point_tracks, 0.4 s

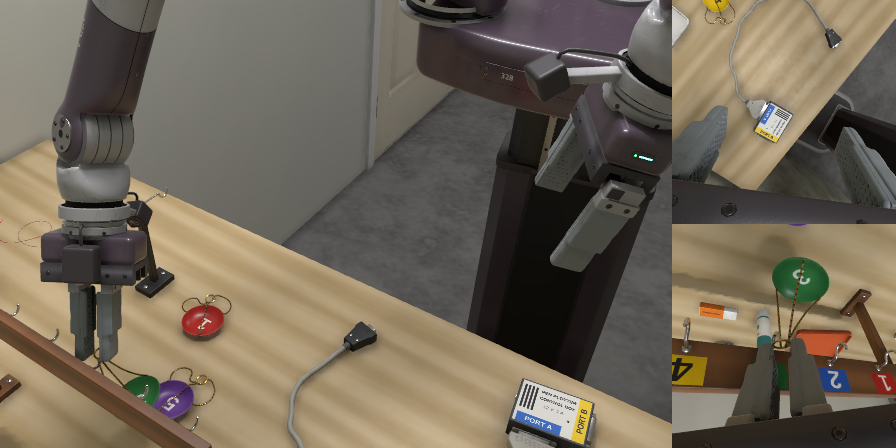R -253 129 726, -4 99 15, 100 4 -4, 14. L 204 -9 617, -27 68 68, 8 -69 72, 94. Base. Camera 729, 1 -78 -63
0: (94.1, 233.5, 0.709)
1: (79.8, 344.6, 0.727)
2: (111.9, 346.2, 0.726)
10: (636.8, 106.3, 0.536)
11: (552.3, 172.8, 0.658)
12: (572.0, 258.9, 0.576)
base: (0.000, 0.000, 0.000)

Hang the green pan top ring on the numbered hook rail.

0: (95.4, 238.1, 0.714)
1: (83.3, 348.4, 0.732)
2: (111.0, 349.8, 0.731)
10: (636.6, 106.3, 0.536)
11: (552.2, 172.9, 0.659)
12: (571.8, 258.8, 0.576)
